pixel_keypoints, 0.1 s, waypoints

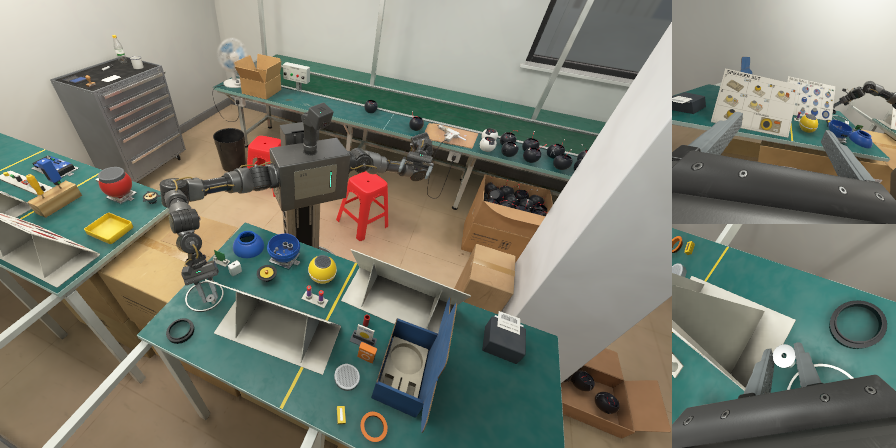R -450 262 1202, 28 94 19, -93 31 -19, 29. L 348 -232 1507, -41 66 -63, -91 -30 27, 110. Base. Camera 1140, 5 -73 -68

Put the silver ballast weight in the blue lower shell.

R368546515381590512375592517 L583400500 B500500500
